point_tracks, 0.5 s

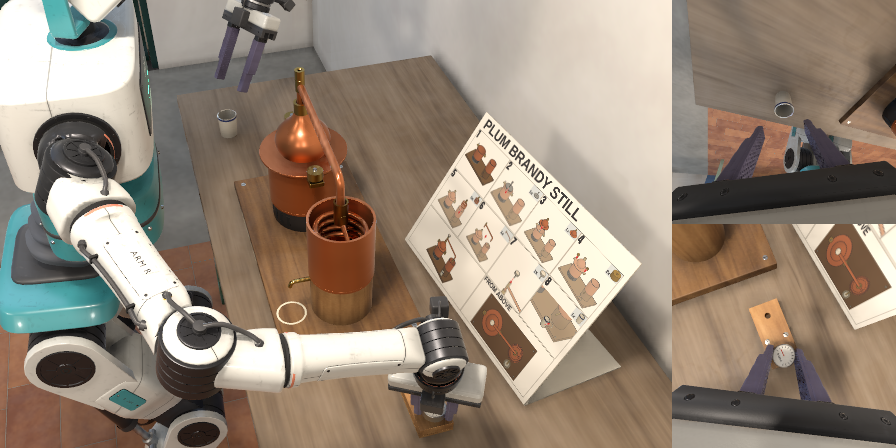R 151 283 1182, 9 50 86, 97 16 -19, 36. L -233 -323 1724, -34 88 32, 72 47 -51, 68. Base. Camera 1053, -1 -74 -67
0: (435.4, 382.0, 1.078)
1: (415.2, 403.3, 1.187)
2: (451.5, 410.8, 1.177)
10: (247.3, 27.5, 1.685)
11: (243.8, 86.5, 1.701)
12: (218.4, 71.9, 1.746)
base: (0.000, 0.000, 0.000)

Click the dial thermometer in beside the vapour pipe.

0: (435.0, 360.8, 1.064)
1: (426.4, 386.7, 1.170)
2: (439.4, 389.3, 1.166)
10: (247.2, 27.5, 1.685)
11: (243.8, 86.5, 1.701)
12: (218.4, 71.9, 1.746)
